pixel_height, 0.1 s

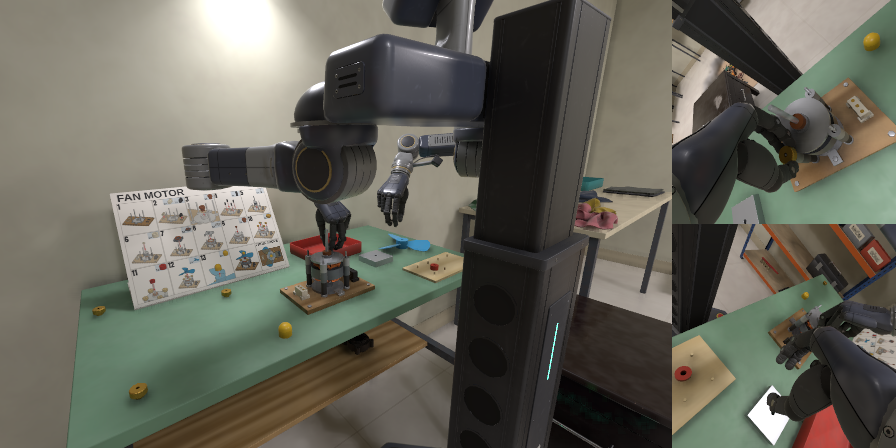R 177 236 923, 0 100 0, -55 0 -84, 40, tips 15 19 124, 24 74 125, 6 74 125, -10 41 66, -21 39 59. L -21 274 813, -1 99 12, -61 -10 79, 16, tips 16 -30 124, 24 -60 126, 6 -61 125, -10 -43 56, -22 -42 51. Base. Camera 388, 0 26 97, 100 2 0

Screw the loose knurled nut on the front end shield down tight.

R396219151500500500499t500500500i500500500m500500500r500500499l501500500 L329243115500497501485t500494499i500504499m500503499r500501500l500500500 B500500500
